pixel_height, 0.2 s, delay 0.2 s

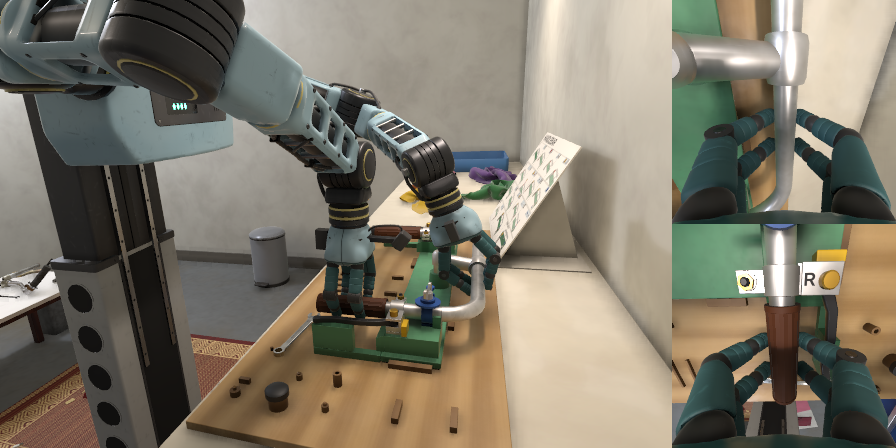R 8 297 595, -2 100 0, -32 -1 -95, 23, tips 19 -20 130, 19 19 131, -19 20 131, -19 -20 131. L 224 296 662, 36 93 -12, 88 -38 -29, 15, tips 18 16 130, 19 -15 130, -19 -15 130, -19 16 130. Base. Camera 364, -2 26 96, 100 6 0

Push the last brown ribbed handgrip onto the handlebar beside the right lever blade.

R354306066500500500484t500515495i500479492m500480492r500522491 L475281065500500500485t500477488i500533479m500534478r500466479 B500500500
